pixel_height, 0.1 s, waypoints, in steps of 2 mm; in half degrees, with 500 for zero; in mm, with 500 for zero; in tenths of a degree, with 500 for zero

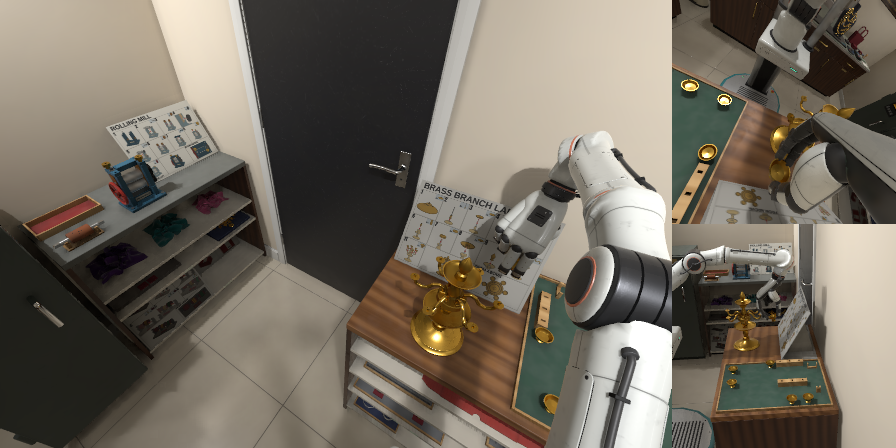R 475 580 501, 14 97 19, -74 23 -63, 35, tips 21 38 177, 34 95 178, 9 94 178, -14 61 80, -31 60 72. Base. Camera 1591, 0 67 75, 100 0 0

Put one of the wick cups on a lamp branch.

R478242510502487499486t502510498i499492499m500497499r500500500l501500500 B500501500
